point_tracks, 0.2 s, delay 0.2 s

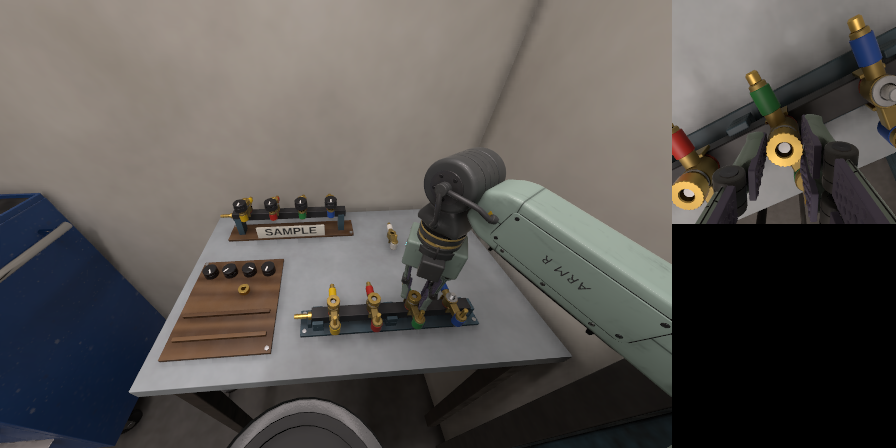R 155 134 435, -1 77 64, 91 27 -30, 24. Base. Camera 467, 0 -77 -64
0: (432.6, 249.1, 0.358)
1: (403.3, 287.9, 0.441)
2: (426.3, 296.0, 0.428)
base: (0.000, 0.000, 0.000)

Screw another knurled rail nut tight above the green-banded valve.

0: (433.5, 249.6, 0.357)
1: (400.2, 286.6, 0.444)
2: (431.1, 298.3, 0.424)
